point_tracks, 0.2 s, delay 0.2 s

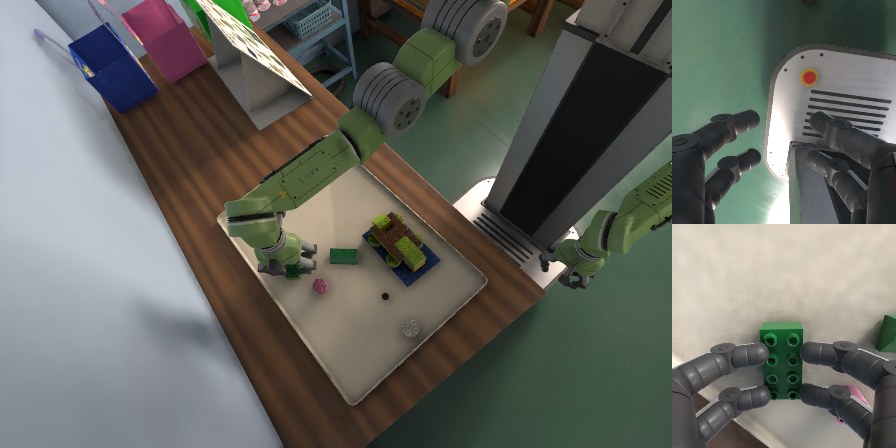R -98 95 796, 17 43 89, 99 -7 -15, 21, tips 19 -18 130, 18 20 131, -18 19 131, -18 -19 130. L 589 122 907, 17 42 89, -71 -58 41, 40, tips 18 28 146, 18 -28 146, -18 -28 146, -18 28 146. Base. Camera 1516, -17 -43 -89
0: (275.7, 245.1, 0.689)
1: (283.7, 264.8, 0.799)
2: (301.0, 263.9, 0.793)
3: (0.019, -0.018, 0.130)
4: (0.018, 0.020, 0.131)
5: (-0.018, 0.019, 0.131)
6: (-0.018, -0.019, 0.130)
10: (580.4, 253.8, 0.800)
11: (548.3, 262.4, 0.919)
12: (570.3, 276.8, 0.895)
13: (0.018, 0.028, 0.146)
14: (0.018, -0.028, 0.146)
15: (-0.018, -0.028, 0.146)
16: (-0.018, 0.028, 0.146)
base: (0.000, 0.000, 0.000)

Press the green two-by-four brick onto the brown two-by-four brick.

0: (279.3, 234.6, 0.642)
1: (290.5, 256.5, 0.751)
2: (302.3, 256.8, 0.746)
3: (0.019, -0.012, 0.127)
4: (0.018, 0.007, 0.125)
5: (-0.018, 0.008, 0.125)
6: (-0.018, -0.009, 0.125)
10: (580.6, 253.7, 0.800)
11: (548.3, 262.3, 0.919)
12: (570.5, 276.8, 0.894)
